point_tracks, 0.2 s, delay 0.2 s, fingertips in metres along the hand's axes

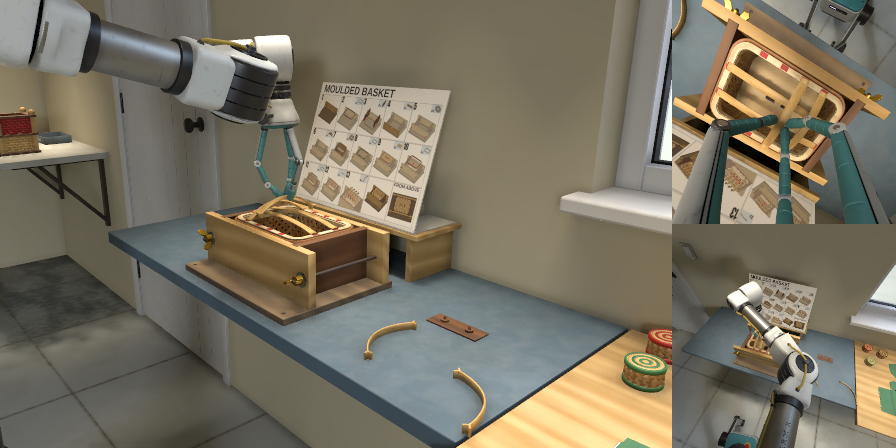R -111 -65 1277, 6 97 23, -65 -14 74, 10, tips 0 -17 200, 6 6 198, -7 6 198. Base. Camera 483, 0 -96 -28
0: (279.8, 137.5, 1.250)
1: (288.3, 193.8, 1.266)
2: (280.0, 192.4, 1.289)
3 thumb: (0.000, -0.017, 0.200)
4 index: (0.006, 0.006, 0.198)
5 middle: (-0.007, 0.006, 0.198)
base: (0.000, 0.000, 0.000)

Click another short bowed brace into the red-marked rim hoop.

0: (278.8, 145.3, 1.260)
1: (287.0, 200.8, 1.277)
2: (281.7, 200.1, 1.292)
3 thumb: (0.000, -0.012, 0.198)
4 index: (0.003, 0.002, 0.197)
5 middle: (-0.005, 0.003, 0.197)
base: (0.000, 0.000, -0.001)
